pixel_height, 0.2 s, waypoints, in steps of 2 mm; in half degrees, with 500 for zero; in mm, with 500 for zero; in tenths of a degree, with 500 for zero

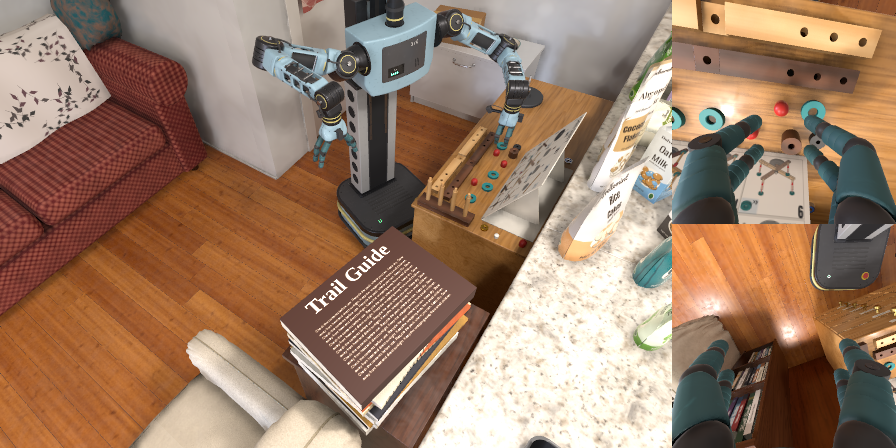R -78 981 1108, 0 100 0, 86 0 51, 112, tips 19 -66 131, 19 66 131, -19 66 131, -19 -66 131. L 576 1197 1387, -1 100 0, 48 0 88, 43, tips 19 29 132, 19 -31 132, -19 -31 132, -19 31 132. Base. Camera 1972, -6 77 63, 100 8 0

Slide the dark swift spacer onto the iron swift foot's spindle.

R334152496 L512140380500500499492t500496500i500506499m500506499r500494499 B500500500
